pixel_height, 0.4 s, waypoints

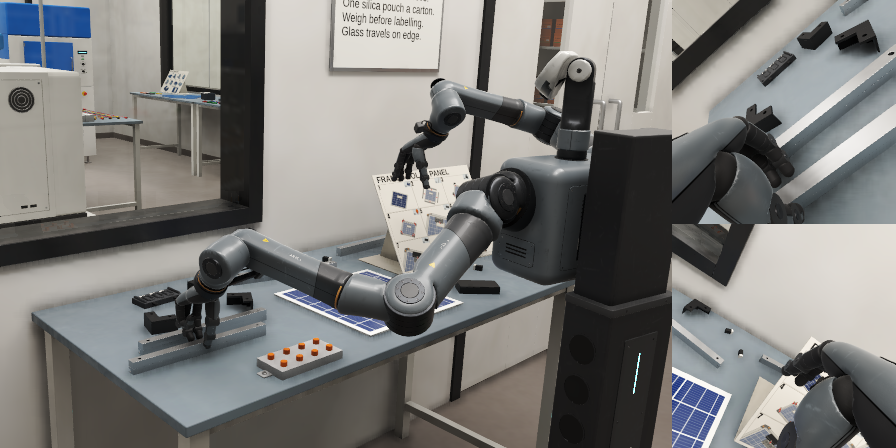R 213 332 1838, 0 100 0, -54 0 84, 96, tips 17 -13 122, 29 106 124, 6 107 125, -18 107 121. L -252 587 1351, 1 100 -1, 68 -1 -73, 27, tips 17 -26 124, 26 -70 124, 6 -69 124, -13 -40 67. Base. Camera 620, 1 24 97, 100 -4 0

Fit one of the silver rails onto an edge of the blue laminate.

R411179288 L201338030500500500488t500494500i500506500m500506500r500500500
